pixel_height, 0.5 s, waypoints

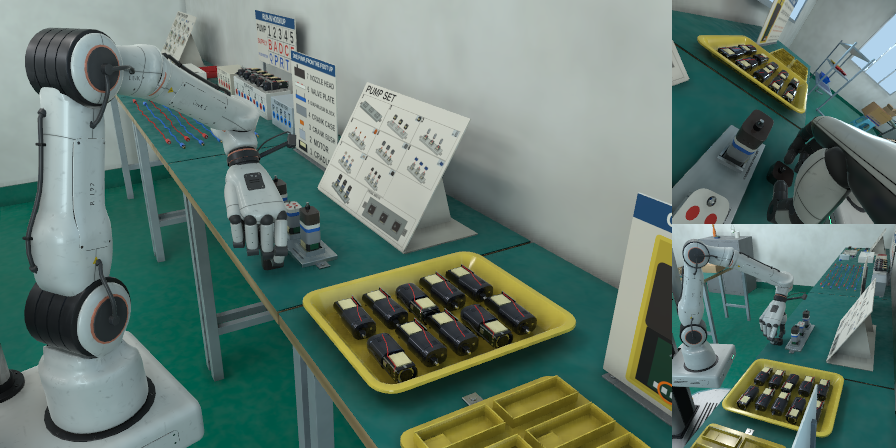R -144 571 1077, -1 100 -1, 36 -1 -93, 17, tips 24 40 155, 24 94 156, 9 62 106, -14 57 94, -30 56 84. Base. Camera 585, -1 42 91, 100 2 0

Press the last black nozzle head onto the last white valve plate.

R270259014500500500483t501513495i503484494m500499495r500500496l501500496 B500500500
